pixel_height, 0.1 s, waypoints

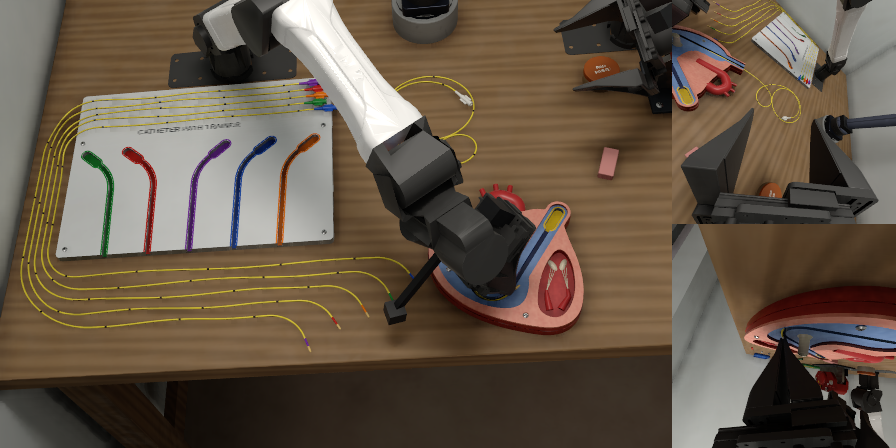R 108 940 459, 67 74 8, -43 30 85, 1. L 205 808 704, -90 45 -2, -22 -40 89, 75. Camera 966, -9 85 51, 99 11 0

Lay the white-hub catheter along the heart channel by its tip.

R510279026498478500499 L572056158
